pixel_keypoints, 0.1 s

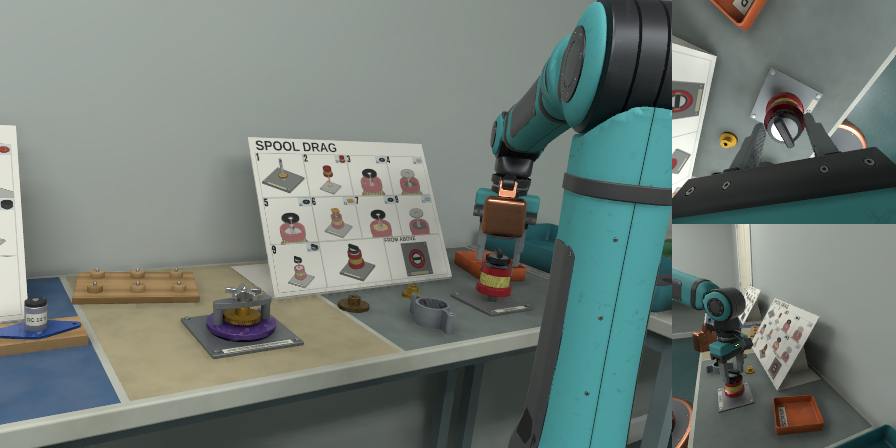R 303 61 1153, -10 97 22, 94 17 -29, 54. Camera 376, 10 -97 -22

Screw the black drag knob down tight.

R670453499651545494669549504
